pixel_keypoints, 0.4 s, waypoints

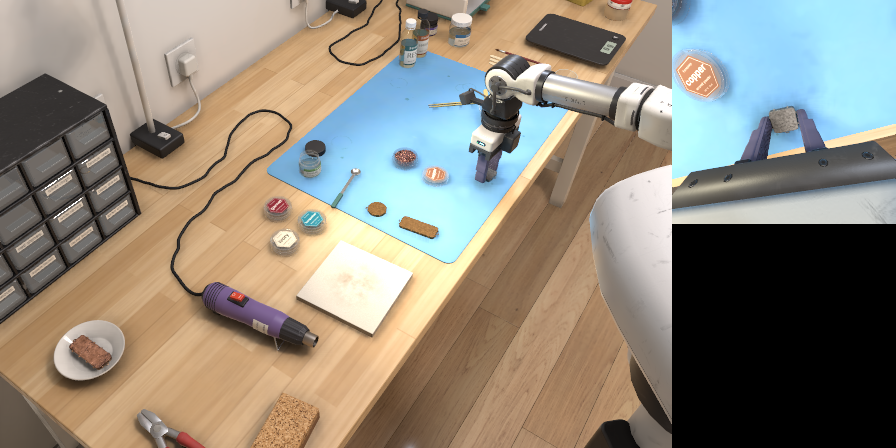R 310 -110 1297, 0 68 73, 64 -56 52, 37. Camera 886, 0 -68 -73

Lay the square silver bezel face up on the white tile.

R658330470641412474653394471
